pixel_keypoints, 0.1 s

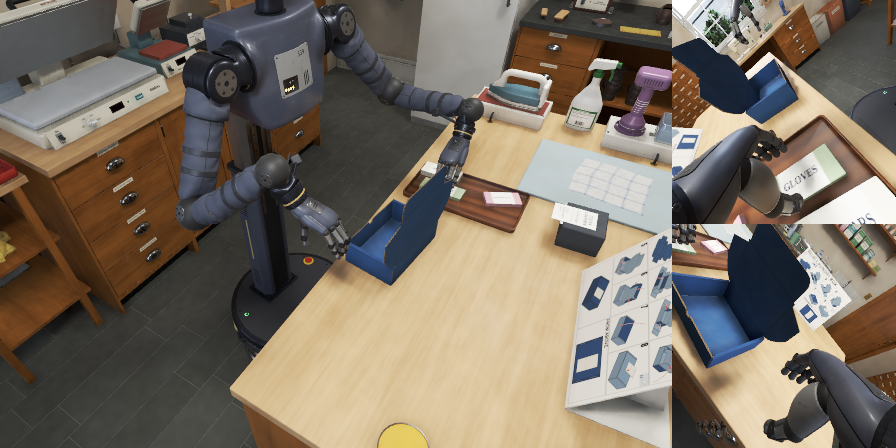R -29 49 1050, -1 79 61, 97 15 -19, 67, tips 15 6 125, 21 88 125, 4 89 125, -12 89 122, -28 91 109. L 343 -146 1424, 1 74 67, 53 -57 63, 62, tips 15 -8 124, 21 -85 126, 4 -85 125, -12 -86 122, -28 -88 110. Base. Camera 1799, -1 -74 -68

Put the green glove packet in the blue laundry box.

R486468500t500500500i500500500m500499500r500500500l500499501 L611387505611424507600446503t500500500i500500500m500501500r500500500l499498499 B500500500
